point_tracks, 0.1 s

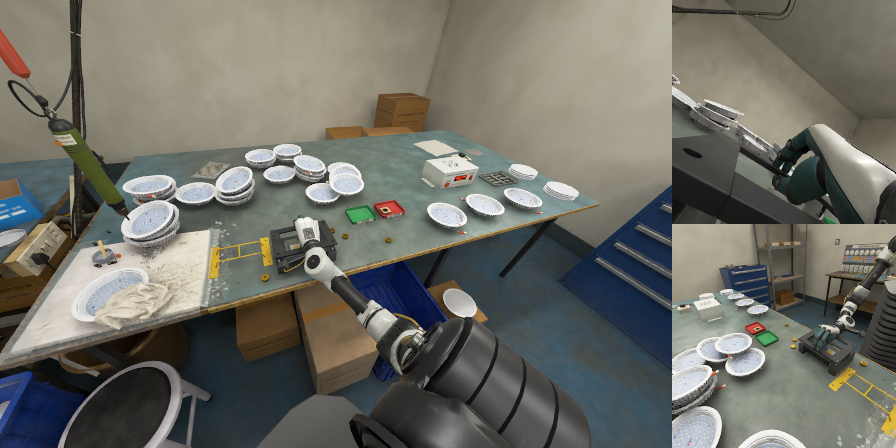R -140 10 832, -31 -8 95, -14 -98 -13, 6, tips 15 33 124, 24 53 125, 6 54 125, -10 43 55, -22 42 51. Base. Head -45 38. Camera 643, 5 -75 -66
0: (303.1, 229.2, 0.719)
1: (298.0, 229.1, 0.834)
2: (296.8, 222.3, 0.831)
3: (0.015, 0.033, 0.124)
4: (0.024, 0.053, 0.125)
5: (0.006, 0.054, 0.125)
6: (-0.010, 0.043, 0.055)
7: (-0.022, 0.042, 0.051)
base: (0.000, 0.000, 0.000)
head: (-0.784, 0.662)

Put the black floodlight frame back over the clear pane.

0: (303.6, 230.2, 0.720)
1: (298.1, 228.6, 0.834)
2: (297.2, 223.4, 0.831)
3: (0.017, 0.054, 0.117)
4: (0.021, 0.042, 0.120)
5: (0.005, 0.050, 0.123)
6: (-0.010, 0.043, 0.056)
7: (-0.021, 0.042, 0.051)
